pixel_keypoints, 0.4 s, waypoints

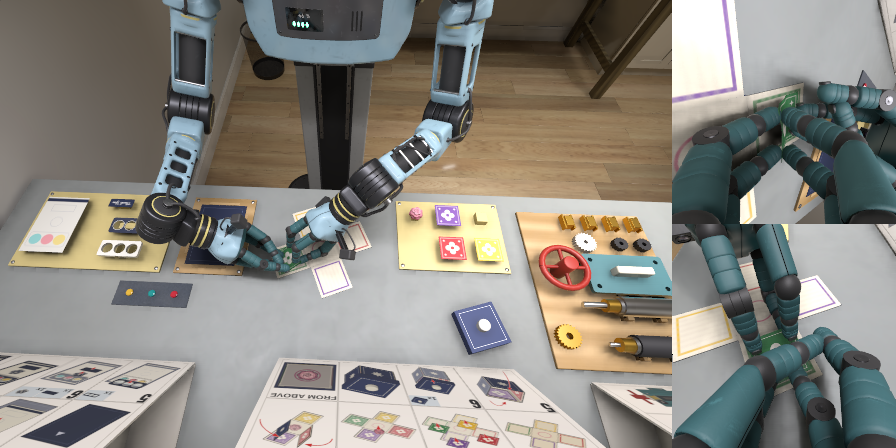R -119 62 671, 81 32 49, -4 86 -51, 0, tips 19 23 123, 19 32 139, -19 10 140, -19 -10 139. L -82 55 685, -67 57 48, -66 -15 -74, 0, tips 19 5 130, 19 -10 131, -19 -9 131, -19 6 131. Base. Camera 1445, 0 -50 -87

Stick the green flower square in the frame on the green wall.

R384519507442539507440553507t500505495i500489499m500499500r500500501 L498487495451536480468539512t500515500i500482499m500489500r500514500 B500500500
